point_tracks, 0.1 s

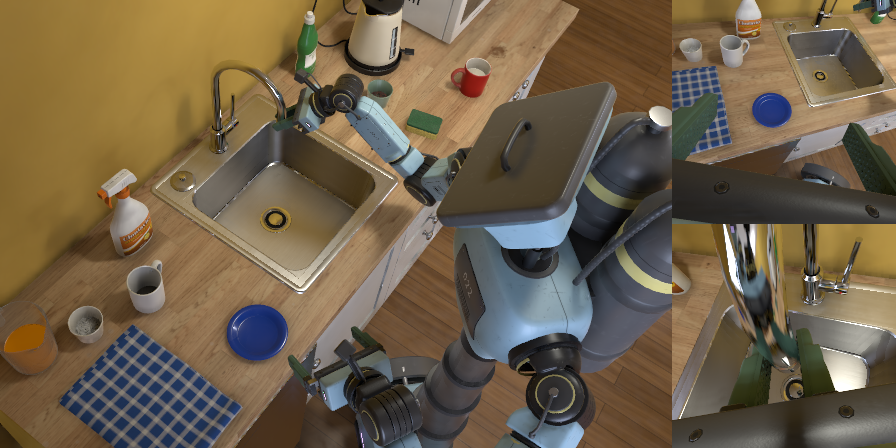R -139 -253 1770, -79 23 57, 17 -81 56, 23. L -17 209 1200, -46 -31 83, 87 -34 35, 110. Camera 1733, 10 -55 -83
0: (316.1, 104.7, 1.701)
1: (276.8, 127.0, 1.758)
2: (280.5, 114.2, 1.782)
10: (359.9, 383.4, 1.100)
11: (358.4, 332.3, 1.223)
12: (290.4, 363.6, 1.177)

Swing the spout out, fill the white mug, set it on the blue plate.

0: (310.6, 111.8, 1.689)
1: (271.6, 133.5, 1.747)
2: (275.2, 121.6, 1.769)
10: (359.7, 383.2, 1.100)
11: (358.3, 332.0, 1.223)
12: (290.3, 363.3, 1.177)
